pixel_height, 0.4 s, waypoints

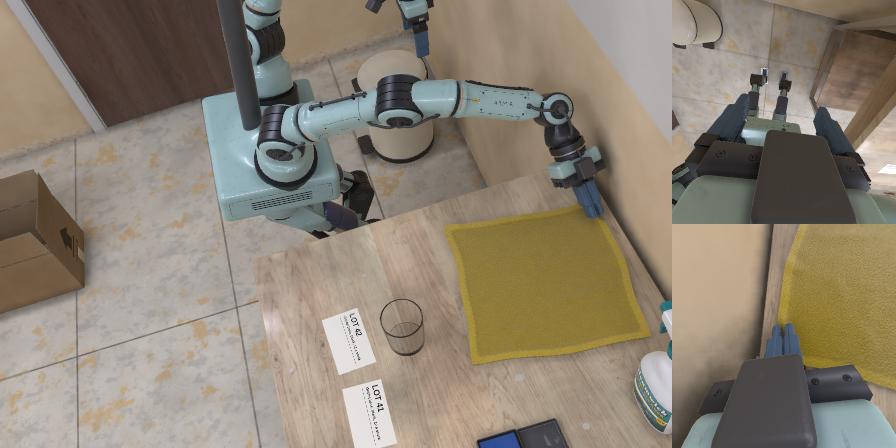R 287 1247 881, 30 74 -61, -90 0 -44, 6. L -30 1100 1313, 0 100 0, 23 0 -97, 94. Camera 1267, -16 79 59, 98 19 0

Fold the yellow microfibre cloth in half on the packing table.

R591206031502502501497 L415036167
